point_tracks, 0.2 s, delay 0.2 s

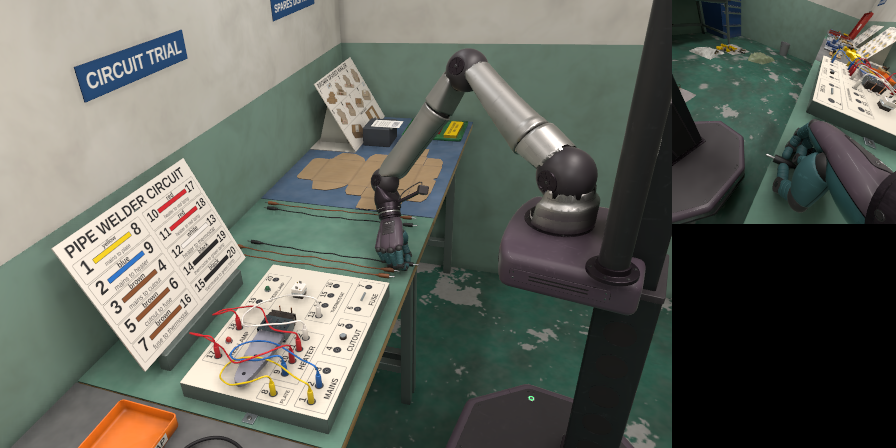R 188 114 1411, 39 85 36, -32 49 -81, 1, tips 18 34 105, 19 56 107, 7 44 73, -10 40 65, -21 39 59. Base. Camera 1591, -7 -86 -50
0: (390.5, 227.9, 1.368)
1: (407.4, 264.4, 1.419)
2: (405.7, 268.8, 1.403)
3: (0.018, 0.034, 0.105)
4: (0.019, 0.056, 0.107)
5: (0.007, 0.044, 0.073)
6: (-0.010, 0.040, 0.065)
7: (-0.021, 0.039, 0.059)
base: (0.000, 0.000, 0.000)

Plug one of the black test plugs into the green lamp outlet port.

0: (390.4, 226.1, 1.366)
1: (407.2, 262.8, 1.418)
2: (405.6, 267.1, 1.401)
3: (0.018, 0.039, 0.104)
4: (0.019, 0.052, 0.106)
5: (0.007, 0.044, 0.069)
6: (-0.010, 0.040, 0.060)
7: (-0.020, 0.039, 0.055)
